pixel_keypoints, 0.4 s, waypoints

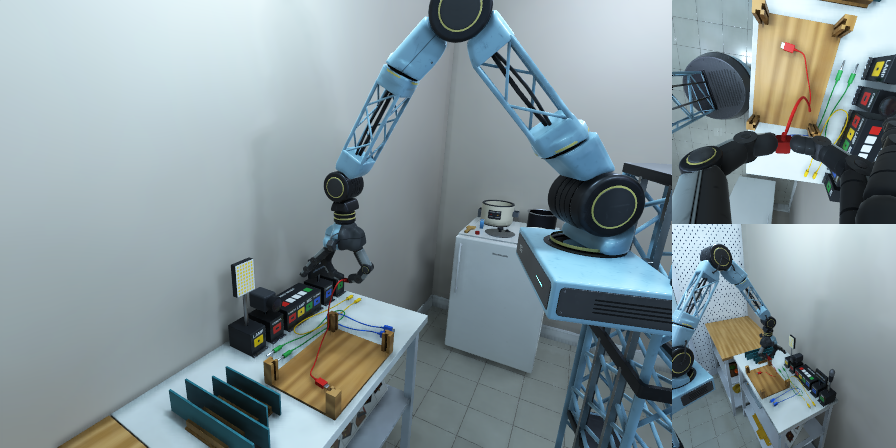R 29 162 1048, 3 96 29, -89 -11 45, 14, tips 0 -20 157, 30 124 158, 0 17 160, -30 126 155. Camera 710, 1 -96 -28

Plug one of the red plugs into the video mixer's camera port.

R497522528498580537492578525t500520488i500500500m500468477r500499501
